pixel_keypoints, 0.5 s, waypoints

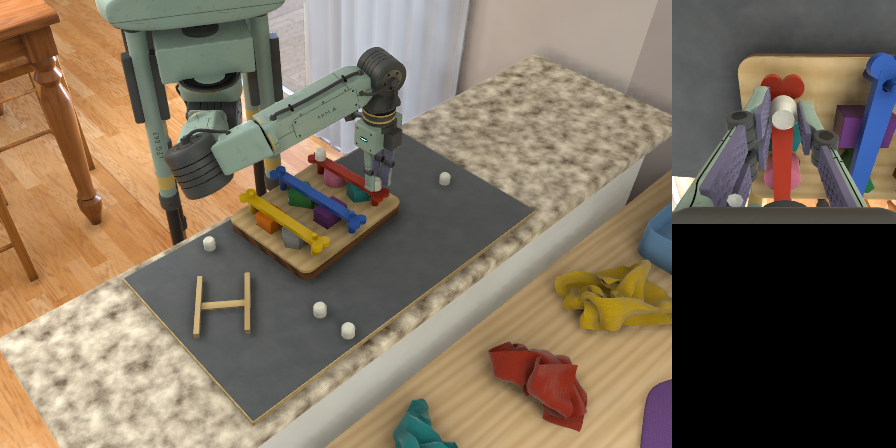R 81 -92 1345, 0 73 68, -68 50 -53, 22. Base. Camera 954, 0 -74 -68

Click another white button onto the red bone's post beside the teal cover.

R541371510541438505535445514 B500500500
